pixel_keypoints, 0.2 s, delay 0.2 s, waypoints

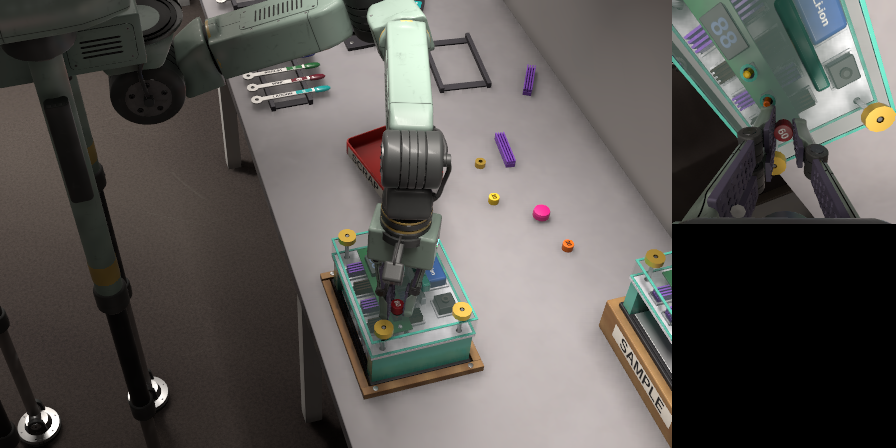R 83 103 1291, -2 73 69, 97 18 -16, 16. Base. Camera 1135, 0 -68 -73

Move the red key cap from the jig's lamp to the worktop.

R566520492550608495572614496 B500499500
